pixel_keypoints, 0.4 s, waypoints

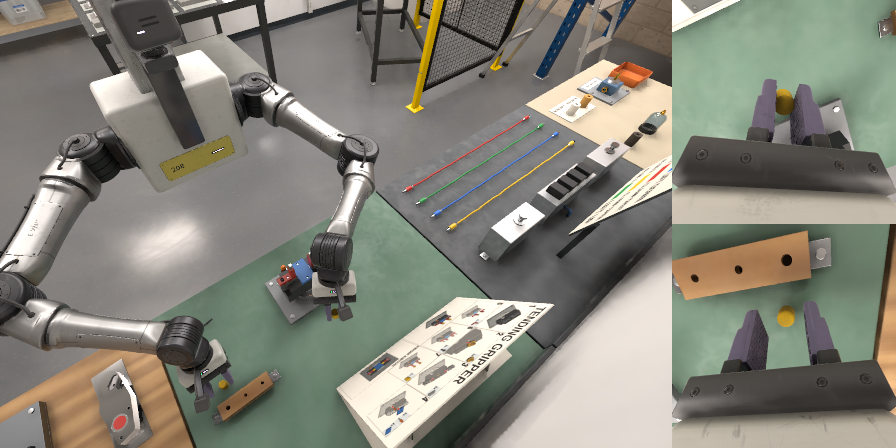R -276 371 741, 22 78 59, -81 48 -34, 38. L -2 207 749, 3 86 50, -100 5 -2, 18. Base. Camera 868, 0 -59 -81

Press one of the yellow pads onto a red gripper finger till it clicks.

R358693500394722500371746500 L466514500466577502475577501 B500500500
